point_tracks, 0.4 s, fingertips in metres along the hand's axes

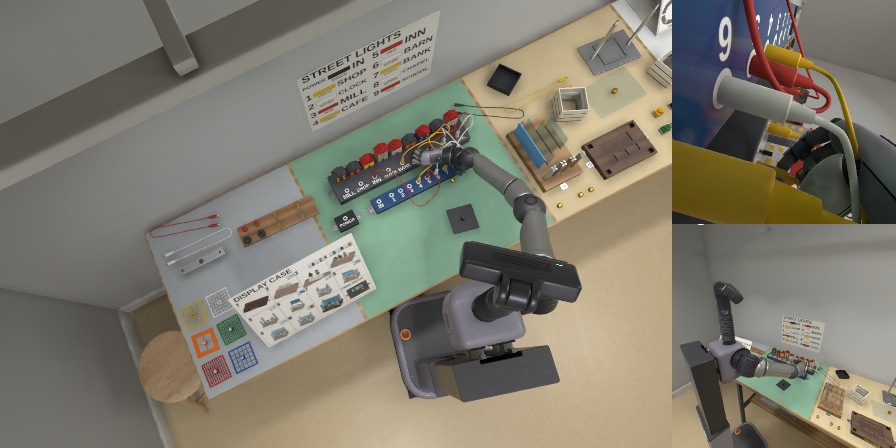R 284 -257 1740, -46 -48 75, -87 41 -28, 1, tips 13 29 91, 16 48 92, 6 37 57, -9 35 50. Base. Camera 1687, -9 -27 -96
0: (435.1, 164.2, 1.650)
1: (416.8, 150.2, 1.743)
2: (412.0, 152.3, 1.737)
3 thumb: (0.013, 0.029, 0.091)
4 index: (0.016, 0.048, 0.092)
5 middle: (0.006, 0.037, 0.057)
6 ring: (-0.009, 0.035, 0.050)
base: (0.000, 0.000, 0.000)

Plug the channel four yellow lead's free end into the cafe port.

0: (436.7, 164.5, 1.635)
1: (419.4, 150.5, 1.730)
2: (412.1, 153.8, 1.722)
3 thumb: (0.014, 0.023, 0.091)
4 index: (0.015, 0.056, 0.091)
5 middle: (0.006, 0.037, 0.062)
6 ring: (-0.009, 0.034, 0.056)
